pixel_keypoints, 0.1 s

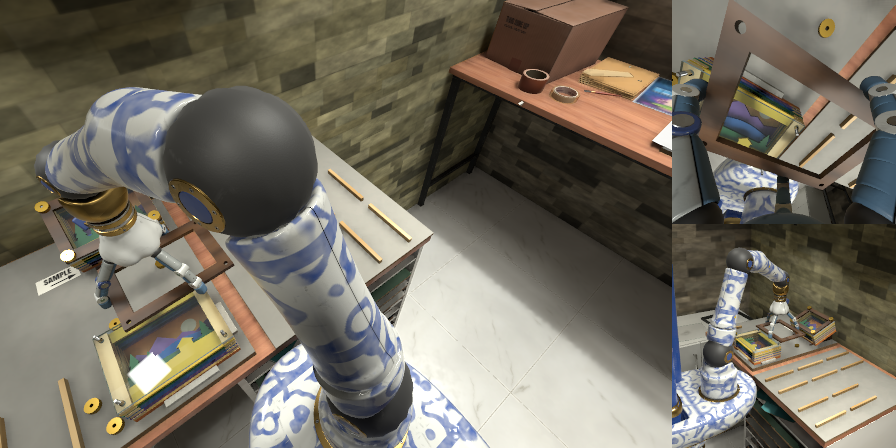R -325 91 602, 0 63 77, 76 -50 41, 142, tips 0 -90 141, 81 45 140, -81 45 140. Base. Camera 664, 0 -64 -77

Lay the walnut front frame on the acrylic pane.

R282560447267659452360577457t500501500i492497504m509497504
